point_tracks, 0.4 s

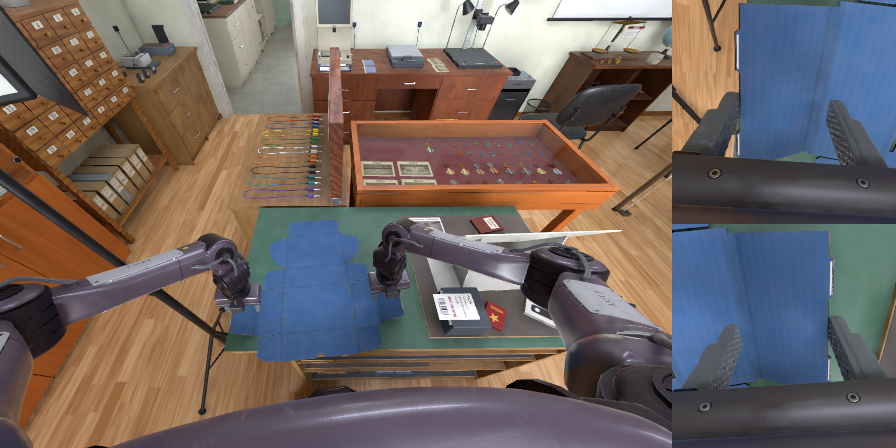R 163 219 770, 14 61 78, 98 -17 -5, 69. L -277 254 740, -14 64 76, 98 0 18, 69. Base. Camera 786, 0 -63 -78
0: (387.8, 275.8, 0.677)
1: (372.8, 294.8, 0.772)
2: (400.8, 290.5, 0.768)
10: (236.8, 289.7, 0.649)
11: (258.6, 306.0, 0.748)
12: (227.9, 307.7, 0.732)
base: (0.000, 0.000, 0.000)

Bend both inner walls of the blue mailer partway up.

0: (381.0, 271.5, 0.654)
1: (361.6, 291.7, 0.745)
2: (389.0, 288.9, 0.750)
10: (242.6, 284.4, 0.630)
11: (268.8, 300.7, 0.726)
12: (239.4, 303.7, 0.720)
